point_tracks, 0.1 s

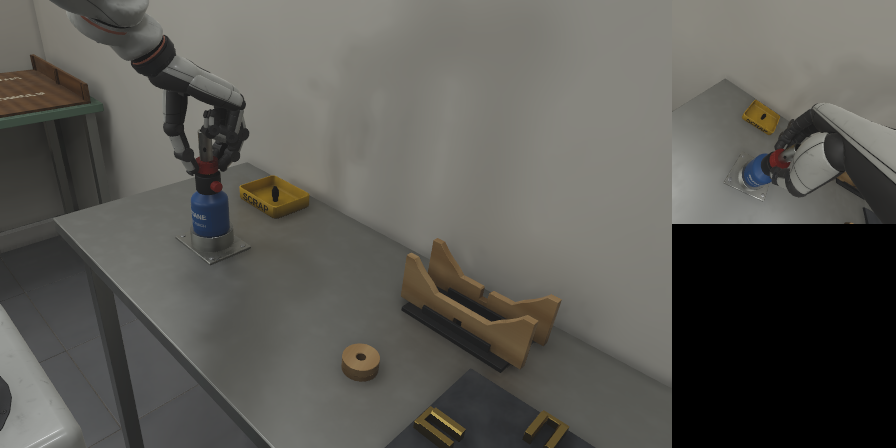R -223 -109 885, -5 87 49, 75 -29 60, 29, tips 22 41 176, 34 91 178, 9 91 178, -15 61 79, -31 60 72. Base. Camera 525, 5 -87 -50
0: (200.1, 90.0, 0.825)
1: (192.5, 162.6, 0.870)
2: (217.9, 156.3, 0.899)
3: (0.022, 0.041, 0.176)
4: (0.034, 0.091, 0.178)
5: (0.009, 0.091, 0.178)
6: (-0.015, 0.061, 0.079)
7: (-0.031, 0.060, 0.072)
base: (0.000, 0.000, 0.000)

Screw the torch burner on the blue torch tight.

0: (200.3, 89.1, 0.825)
1: (195.7, 159.9, 0.877)
2: (215.4, 157.4, 0.891)
3: (0.023, 0.058, 0.172)
4: (0.033, 0.082, 0.175)
5: (0.009, 0.081, 0.175)
6: (-0.015, 0.062, 0.079)
